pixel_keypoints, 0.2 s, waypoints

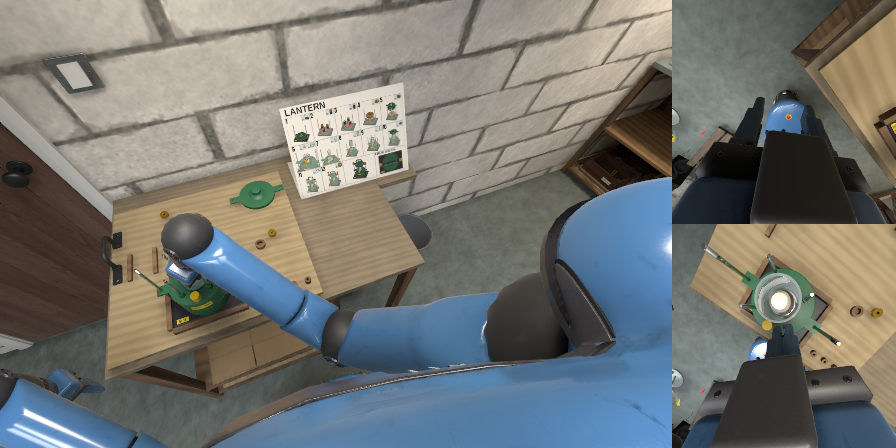R -311 106 663, -34 39 86, 42 -76 51, 4. L -538 378 629, -8 53 84, 52 -70 49, 54. Base. Camera 815, 0 -56 -83

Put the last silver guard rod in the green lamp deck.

R358548507359575508365565503 L205761500 B500500500
